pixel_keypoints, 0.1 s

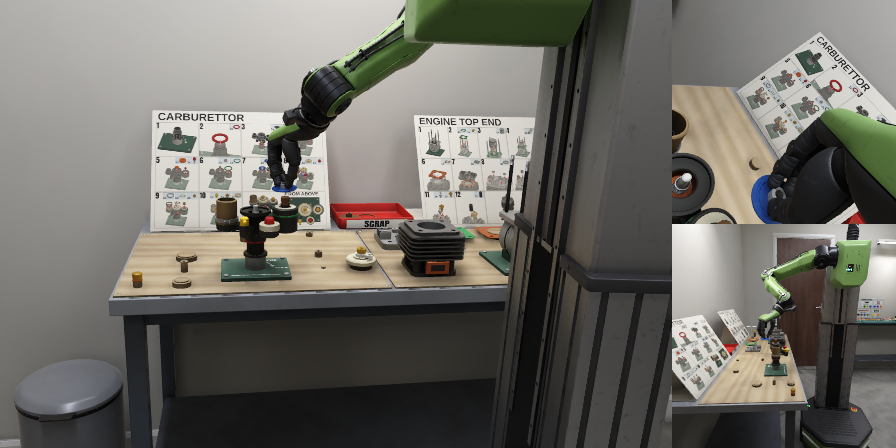R -101 -86 1196, -6 91 42, -64 -35 68, 7, tips 15 34 124, 24 56 126, 6 57 125, -10 41 59. Base. Camera 414, 4 -96 -27

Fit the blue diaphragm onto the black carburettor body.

R443320472441414474435410471t501505499i499497499m500499499r500500500 B500500500
